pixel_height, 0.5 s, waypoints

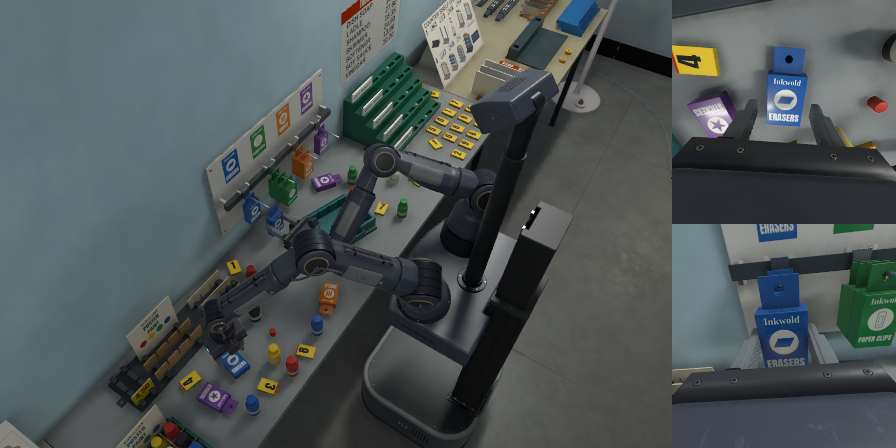R -186 1349 1112, -83 0 56, 56 0 83, 53. L -298 1469 717, 0 100 0, 73 0 68, 64. Base. Camera 1533, 0 77 63, 100 0 0

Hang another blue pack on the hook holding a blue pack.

R269218185501500499497 L231358034501499500500 B500500500
